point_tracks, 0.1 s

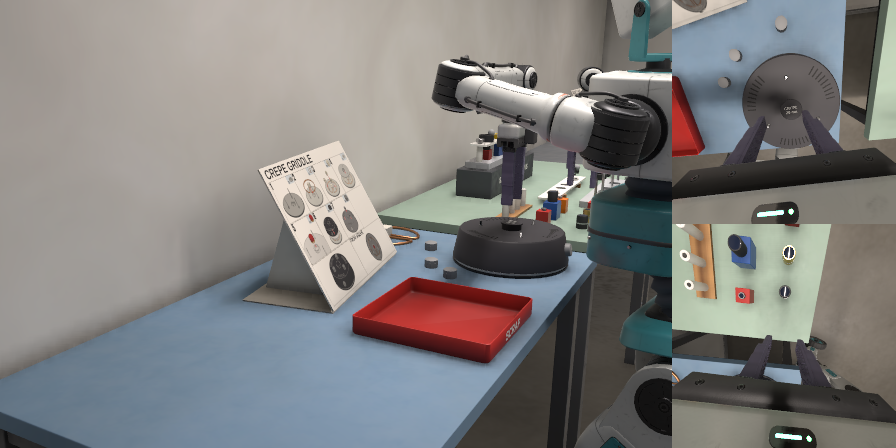R 629 -107 1863, -1 97 24, 84 14 -52, 45. L 395 -61 1634, 0 97 24, 47 -21 86, 68. Base. Camera 502, 0 -97 -25
0: (585.0, 134.2, 1.833)
1: (567.8, 179.6, 1.879)
2: (593.6, 182.4, 1.846)
10: (514.0, 142.3, 1.606)
11: (515.7, 192.3, 1.672)
12: (505.4, 199.1, 1.596)
base: (0.000, 0.000, 0.000)

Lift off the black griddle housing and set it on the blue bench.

0: (590.6, 135.9, 1.847)
1: (573.8, 181.0, 1.894)
2: (599.5, 183.7, 1.860)
10: (515.5, 154.1, 1.624)
11: (516.6, 202.7, 1.691)
12: (507.1, 210.4, 1.616)
